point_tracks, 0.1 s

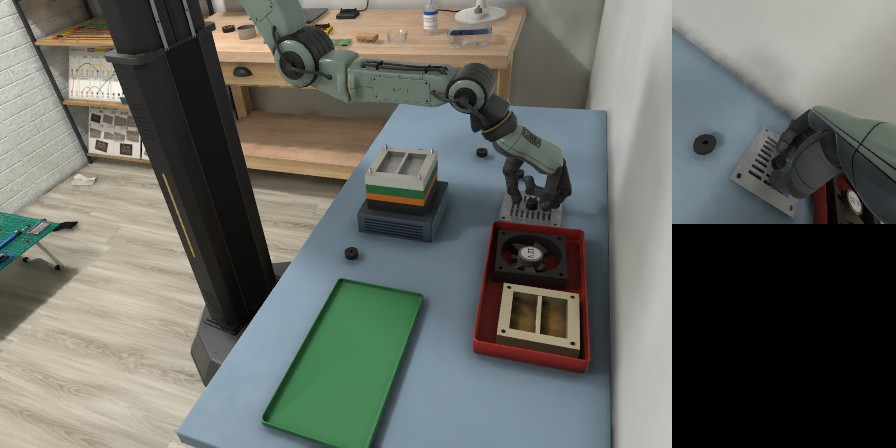R 386 -52 993, 12 79 60, 92 14 -37, 33, tips 20 30 148, 31 82 150, 8 83 150, -13 48 80. Camera 623, -12 -79 -60
0: (538.3, 142.9, 0.921)
1: (516.5, 195.3, 1.003)
2: (545.2, 198.6, 0.983)
3: (0.020, 0.030, 0.148)
4: (0.031, 0.082, 0.150)
5: (0.008, 0.083, 0.150)
6: (-0.013, 0.048, 0.080)

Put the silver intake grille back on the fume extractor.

0: (538.1, 143.6, 0.923)
1: (518.2, 196.1, 1.003)
2: (543.3, 198.9, 0.986)
3: (0.020, 0.034, 0.148)
4: (0.031, 0.077, 0.150)
5: (0.008, 0.078, 0.150)
6: (-0.013, 0.049, 0.080)
